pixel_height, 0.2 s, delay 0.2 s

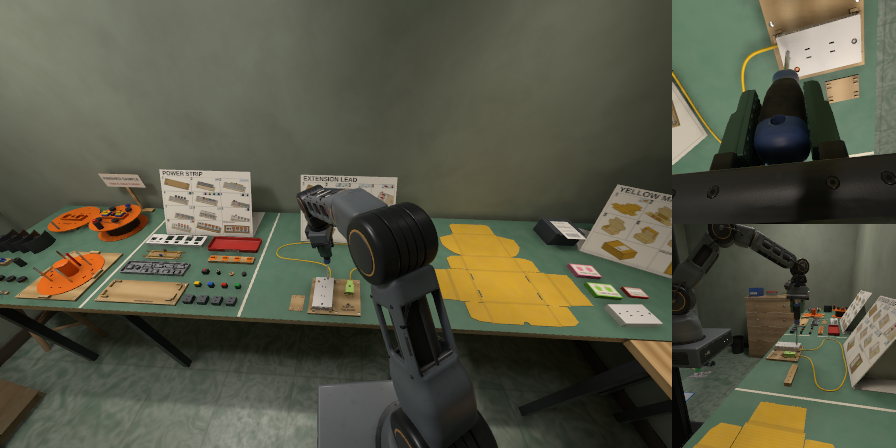R -30 537 497, 18 98 -3, -14 0 -99, 31. Base. Camera 745, 0 66 76, 100 0 0

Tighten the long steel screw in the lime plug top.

R342250209500399501491 B500500500
